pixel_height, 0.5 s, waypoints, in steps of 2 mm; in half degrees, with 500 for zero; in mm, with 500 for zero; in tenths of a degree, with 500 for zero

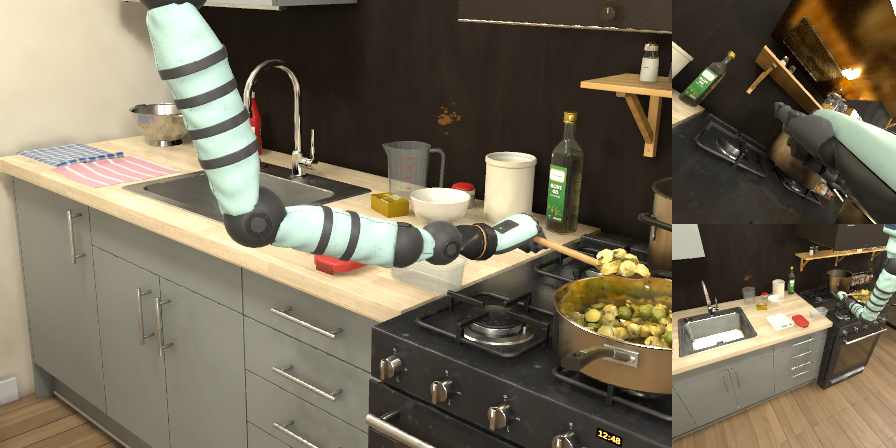R 372 514 1469, 64 70 32, 62 -72 33, 0, tips 65 95 79, 22 46 56, 5 45 54, -12 42 49, -28 43 51. Base. Camera 1530, 0 30 96, 100 0 0

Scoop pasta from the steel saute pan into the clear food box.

R522251508499503501500t500500500i500502499m500502498r500502498l500501500 B500501499
